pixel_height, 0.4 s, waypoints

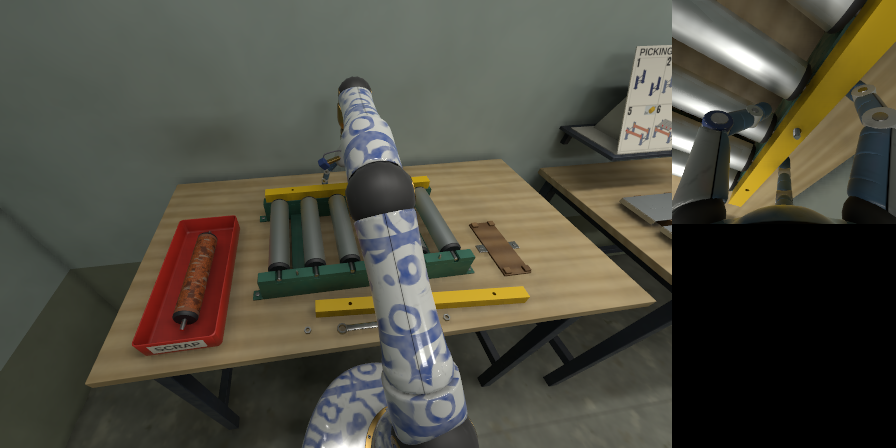R 41 465 610, 0 100 -4, -14 4 99, 104, tips 0 -25 147, 67 39 146, -66 39 147. Base. Camera 555, 0 70 71, 100 0 0

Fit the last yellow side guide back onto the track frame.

R350183110500500500499t500498500i498497500m501500500 B500500500
